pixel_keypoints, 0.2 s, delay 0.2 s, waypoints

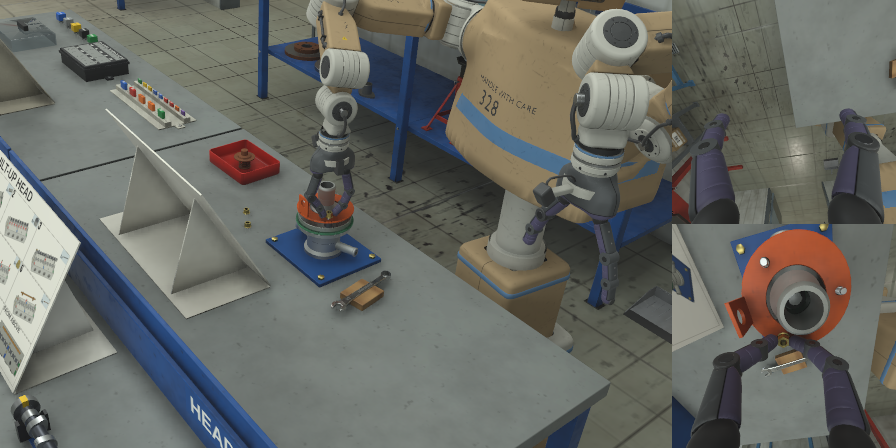R -13 -29 1586, -6 84 54, 92 -17 36, 12, tips 0 -15 146, 0 13 147. L 313 53 1040, -6 84 53, -50 -49 72, 126, tips 0 75 146, 0 -74 147. Base. Camera 961, 6 -84 -53

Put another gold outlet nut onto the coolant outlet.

R493371488480451487500447490t500495500i500507500 L750441500692517500769601500 B500501500
